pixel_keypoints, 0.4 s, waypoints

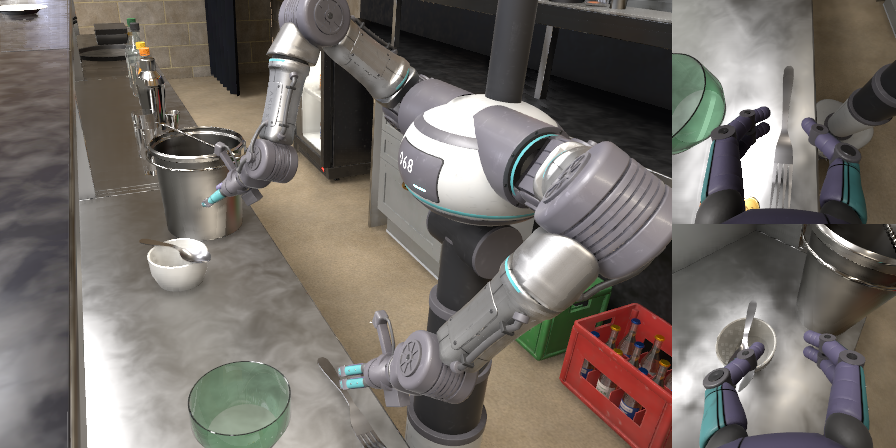R -209 -48 958, -65 27 71, 51 -53 68, 32, tips 0 -22 96, 8 21 97, -8 21 97. L 30 191 703, -41 28 87, 90 -2 43, 26, tips 0 20 97, 8 -17 97, -8 -17 97. Camera 1421, 1 -89 -46

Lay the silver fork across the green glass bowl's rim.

R417423500370468502387448498t500500500i500500500m500500500 L556756569525755557498762561t500496499i500500499m500500499
